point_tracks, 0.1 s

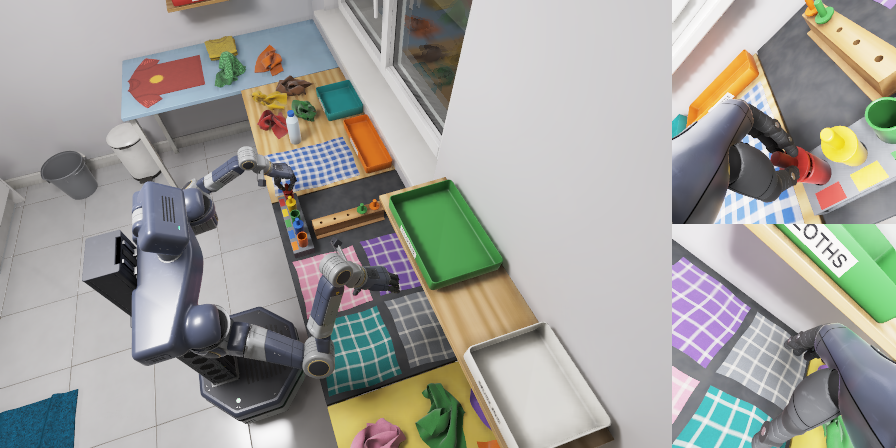R 116 190 1156, 6 57 82, 95 -27 12, 96, tips 15 -12 123, 21 106 124, 4 106 125, -13 107 122, -28 104 102. L -203 -151 1589, 6 53 84, -95 28 -11, 8, tips 15 -33 124, 24 -55 125, 6 -57 125, -10 -43 56, -22 -41 51. Base. Camera 1338, -6 -56 -82
0: (374.3, 267.1, 1.057)
1: (355.0, 291.4, 1.149)
2: (391.1, 280.2, 1.163)
3: (0.015, -0.012, 0.123)
4: (0.021, 0.106, 0.124)
5: (0.004, 0.106, 0.125)
6: (-0.013, 0.107, 0.122)
7: (-0.028, 0.104, 0.102)
10: (281.1, 167.8, 1.488)
11: (282.9, 187.6, 1.587)
12: (289.4, 185.7, 1.591)
13: (0.015, -0.033, 0.124)
14: (0.024, -0.055, 0.125)
15: (0.006, -0.057, 0.125)
16: (-0.010, -0.043, 0.056)
17: (-0.022, -0.041, 0.051)
base: (0.000, 0.000, 0.000)

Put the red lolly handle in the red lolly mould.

0: (374.3, 267.3, 1.057)
1: (355.0, 291.5, 1.149)
2: (391.1, 280.3, 1.163)
10: (281.6, 169.3, 1.495)
11: (284.4, 188.7, 1.595)
12: (289.0, 187.4, 1.597)
13: (0.015, -0.041, 0.121)
14: (0.023, -0.051, 0.124)
15: (0.006, -0.052, 0.123)
